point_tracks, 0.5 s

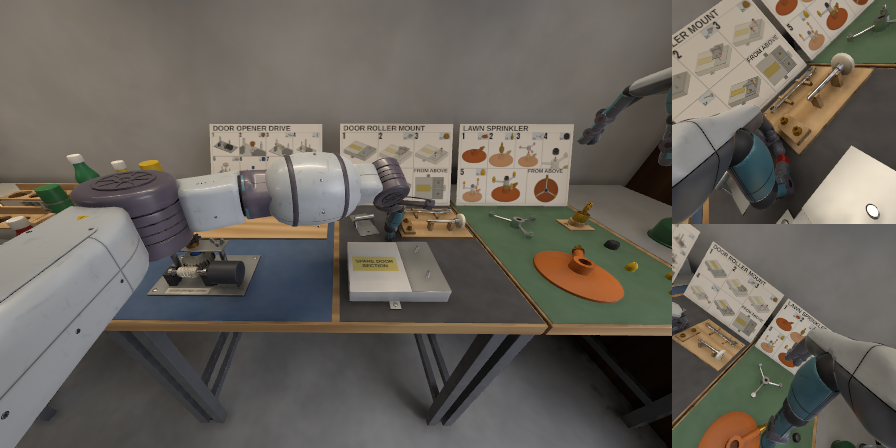R 587 -160 455, 0 82 57, -8 -56 82, 119, tips 21 -14 152, 30 130 154, 6 130 155. L 174 33 706, 0 82 57, -35 53 -77, 2, tips 24 -41 132, 27 -73 135, 9 -54 83. Base. Head -5 34. Camera 430, 0 -82 -57
0: (674.7, 73.0, 0.387)
1: (668.6, 154.8, 0.398)
2: (589.4, 135.7, 0.512)
3: (0.021, -0.014, 0.152)
4: (0.030, 0.130, 0.154)
5: (0.006, 0.130, 0.155)
10: (395.7, 200.0, 0.639)
11: (389.5, 235.5, 0.698)
12: (390.6, 231.6, 0.715)
13: (0.024, -0.041, 0.132)
14: (0.027, -0.073, 0.135)
15: (0.009, -0.054, 0.083)
base: (0.000, 0.000, 0.000)
head: (-0.079, 0.601)

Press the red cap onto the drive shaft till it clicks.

0: (674.3, 73.1, 0.387)
1: (668.3, 154.8, 0.398)
2: (589.2, 135.8, 0.512)
10: (393.1, 179.2, 0.598)
11: (386.8, 218.7, 0.658)
12: (387.9, 215.3, 0.673)
13: (0.026, -0.054, 0.127)
14: (0.029, -0.060, 0.128)
15: (0.009, -0.055, 0.079)
head: (-0.082, 0.600)
